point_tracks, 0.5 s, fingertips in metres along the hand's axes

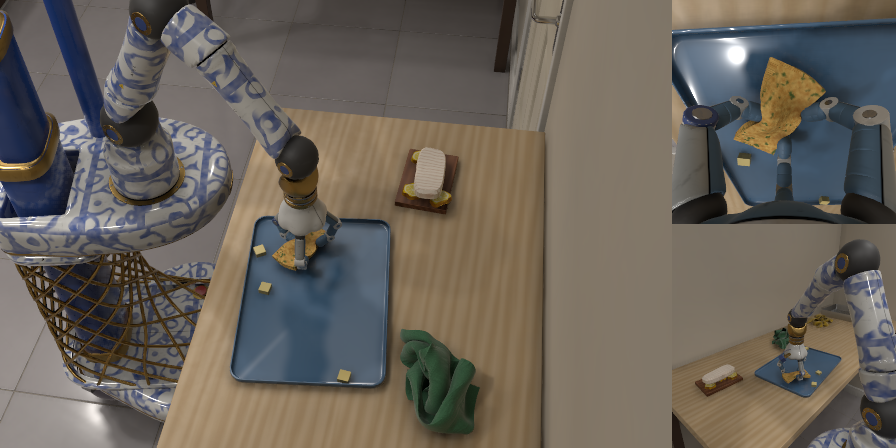R -57 49 1594, 3 64 77, 80 44 -40, 42, tips 0 -29 133, 25 15 133, -25 15 133. Base. Camera 1274, -3 -64 -77
0: (301.0, 207.5, 1.502)
1: (292.4, 241.4, 1.607)
2: (318.0, 255.9, 1.582)
3 thumb: (0.000, -0.029, 0.133)
4 index: (0.025, 0.015, 0.133)
5 middle: (-0.025, 0.015, 0.133)
base: (0.000, 0.000, 0.000)

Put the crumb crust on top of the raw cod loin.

0: (301.2, 202.6, 1.494)
1: (293.8, 237.6, 1.598)
2: (317.9, 251.0, 1.574)
3 thumb: (0.000, -0.027, 0.133)
4 index: (0.024, 0.013, 0.133)
5 middle: (-0.024, 0.013, 0.133)
